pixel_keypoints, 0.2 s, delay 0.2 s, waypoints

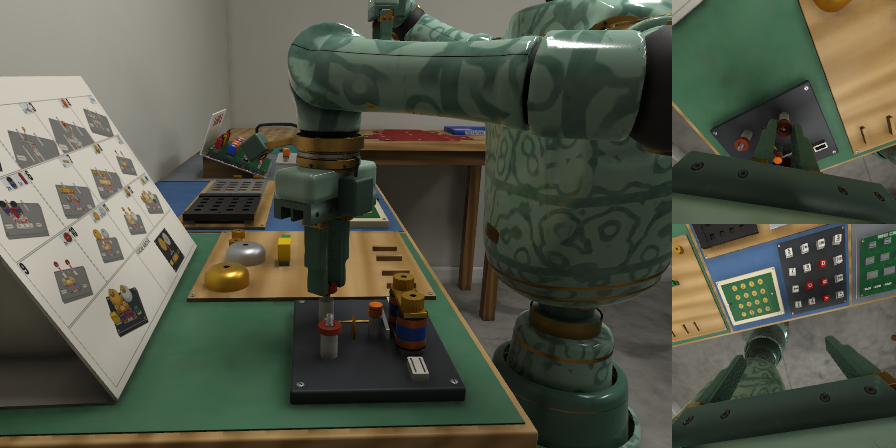R 92 -341 1093, -1 96 27, -6 -27 96, 110. L -10 57 565, -2 96 27, 60 -20 77, 21. Base. Camera 266, 1 -96 -27

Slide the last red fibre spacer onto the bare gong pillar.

R546157500 L491427504500585501479600508 B500500500
